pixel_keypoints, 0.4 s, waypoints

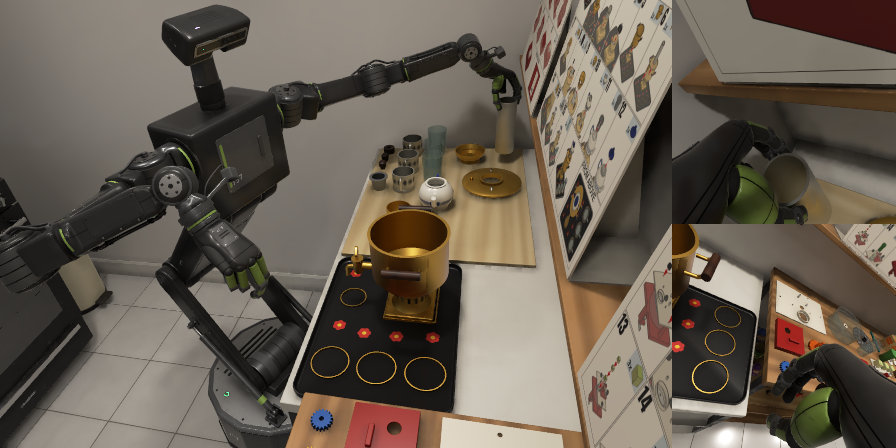R -156 113 886, 11 82 57, 81 26 -53, 18, tips 15 30 124, 23 63 126, 6 63 125, -10 40 66, -21 39 60. L 536 -379 1524, 25 90 35, -86 37 -35, 50, tips 15 -14 124, 24 -79 125, 6 -80 125, -10 -41 58, -21 -41 52. Base. Camera 827, -12 -82 -56

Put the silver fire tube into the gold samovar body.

R398512500405585502421597498t500500499i500500500m500500500r500500500l500500500 L649243451646308454661301450t502478496i499511498m500512497r500500500l500499499 B500500500
